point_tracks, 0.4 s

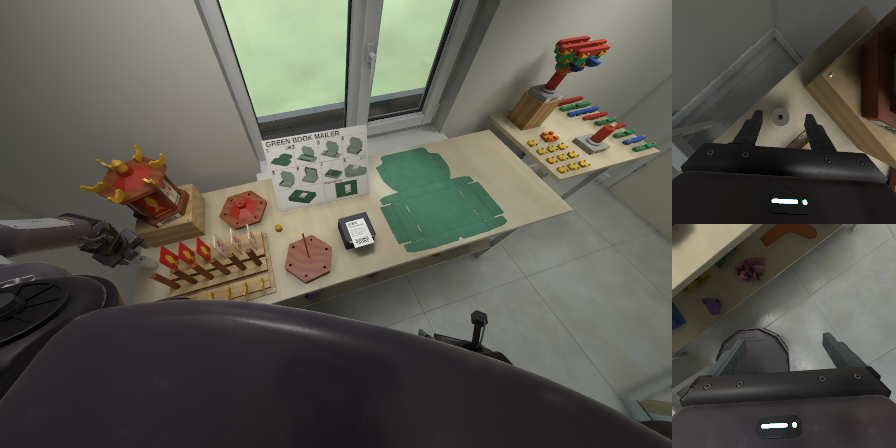R 294 314 608, 7 21 98, 97 19 -11, 110. L -699 103 775, -34 31 89, 49 -75 45, 60. Base. Camera 821, 0 -52 -85
0: (465.1, 354.9, 0.491)
1: (418.8, 332.7, 0.615)
2: (468.1, 344.7, 0.600)
10: (114.6, 245.2, 0.668)
11: (143.1, 243.7, 0.793)
12: (122.2, 262.5, 0.756)
base: (0.000, 0.000, 0.000)

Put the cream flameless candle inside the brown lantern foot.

0: (465.3, 354.9, 0.491)
1: (419.0, 332.7, 0.615)
2: (468.2, 344.7, 0.601)
10: (115.7, 247.6, 0.675)
11: (143.6, 245.4, 0.799)
12: (122.9, 264.0, 0.763)
